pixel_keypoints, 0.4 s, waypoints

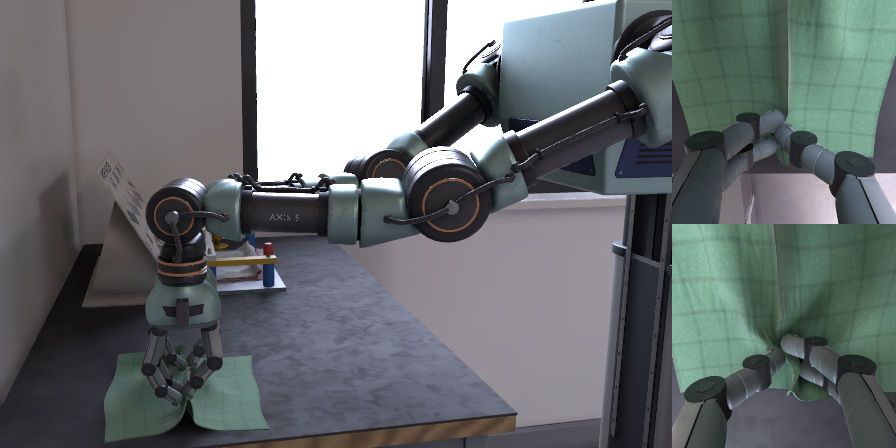R -226 203 1068, -2 99 15, -98 1 -19, 3, tips 0 -7 145, 12 6 147, -12 19 145. L -191 211 900, -2 97 23, 98 -2 18, 0, tips 0 1 143, 12 -8 146, -12 -13 145. Base. Camera 426, 1 -98 -19

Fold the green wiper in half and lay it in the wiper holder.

R351573499358689499346690499t500511495i500489495m500499500 L348607499t500494497i500510496m500502499 B500500500
